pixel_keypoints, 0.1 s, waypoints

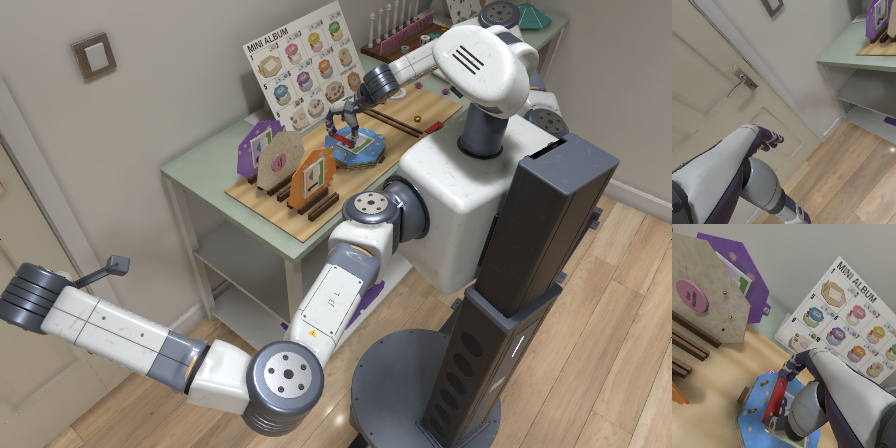R 18 -247 1381, -1 69 72, -76 -48 44, 57, tips 14 10 125, 24 81 125, 7 84 125, -10 42 56, -22 42 51. L -420 158 813, -1 69 72, 58 59 -55, 96, tips 15 12 123, 21 -106 124, 4 -106 125, -13 -107 122, -28 -104 102. Base. Camera 925, 1 -69 -72

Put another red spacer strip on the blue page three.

R503314492511377495493363490t501516499i499492499m500492499r500500500l500500500 L216575500 B500500500
